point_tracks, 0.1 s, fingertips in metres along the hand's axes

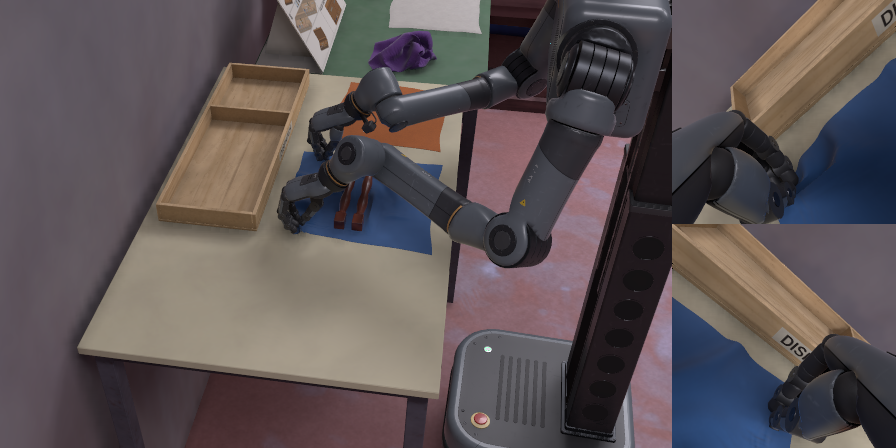R -27 -159 1890, -9 72 69, -97 -20 9, 0, tips 17 42 124, 24 54 126, 6 52 125, -13 48 121. L -72 -8 1715, -9 78 62, 97 19 -11, 0, tips 17 -46 120, 24 -55 123, 6 -56 123, -13 -55 121. Base. Camera 1120, 0 -76 -65
0: (327.1, 109.9, 1.807)
1: (327.2, 153.6, 1.890)
2: (318.7, 151.9, 1.891)
3 thumb: (0.017, 0.042, 0.124)
4 index: (0.024, 0.054, 0.126)
5 middle: (0.006, 0.052, 0.125)
6 ring: (-0.013, 0.048, 0.121)
10: (303.7, 171.3, 1.641)
11: (304.8, 220.1, 1.714)
12: (295.4, 218.2, 1.716)
13 thumb: (0.017, -0.046, 0.120)
14 index: (0.024, -0.055, 0.123)
15 middle: (0.006, -0.056, 0.123)
16 ring: (-0.013, -0.055, 0.121)
base: (0.000, 0.000, 0.000)

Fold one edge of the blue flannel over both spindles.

0: (329.1, 106.9, 1.801)
1: (328.6, 150.9, 1.883)
2: (320.0, 149.1, 1.885)
3 thumb: (0.017, 0.048, 0.122)
4 index: (0.024, 0.047, 0.124)
5 middle: (0.006, 0.050, 0.125)
6 ring: (-0.012, 0.047, 0.121)
10: (305.9, 168.2, 1.635)
11: (306.3, 217.3, 1.707)
12: (296.9, 215.4, 1.710)
13 thumb: (0.018, -0.049, 0.119)
14 index: (0.024, -0.051, 0.122)
16 ring: (-0.013, -0.054, 0.121)
